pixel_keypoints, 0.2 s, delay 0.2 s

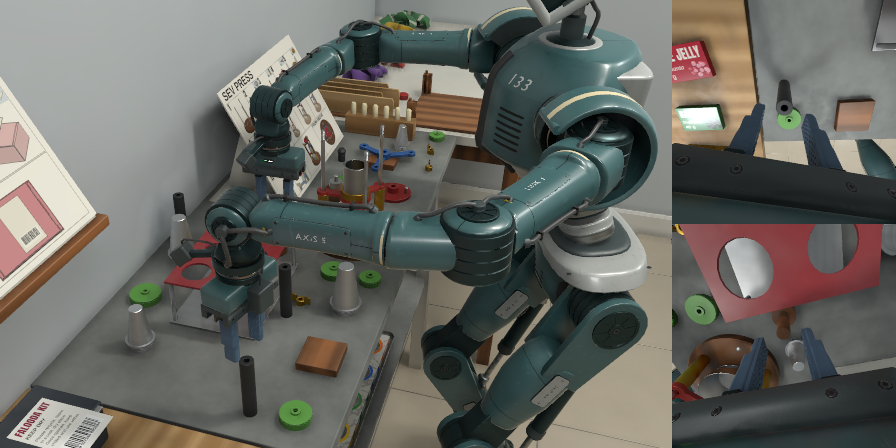R -118 -38 1423, -1 85 52, -95 -16 25, 40. L -130 167 1035, -1 85 53, 53 -44 72, 44. Base. Camera 828, 1 -85 -53

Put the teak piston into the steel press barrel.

R438407511 L403571500 B500500500
